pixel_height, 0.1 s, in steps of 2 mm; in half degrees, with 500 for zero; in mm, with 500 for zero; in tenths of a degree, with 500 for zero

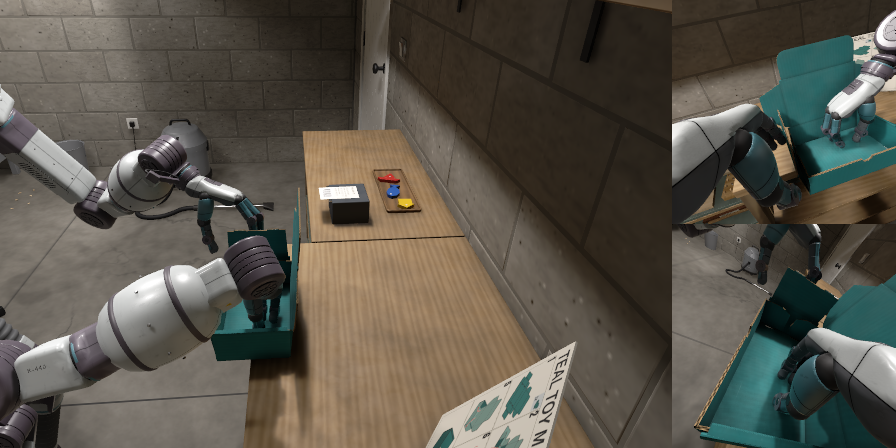R -146 685 738, -3 100 -2, 10 2 99, 25, tips 21 35 153, 30 80 155, 6 81 155. L -236 601 921, 21 92 -34, -98 19 -10, 75, tips 22 -10 153, 29 -106 154, 6 -106 154. Base. Camera 1568, 1 51 86, 100 -1 0

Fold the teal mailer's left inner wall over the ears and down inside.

R263326435498500501505t500500500i500504501m499506502 L226245479506501494501t500500500i500501500m500500500 B500500500
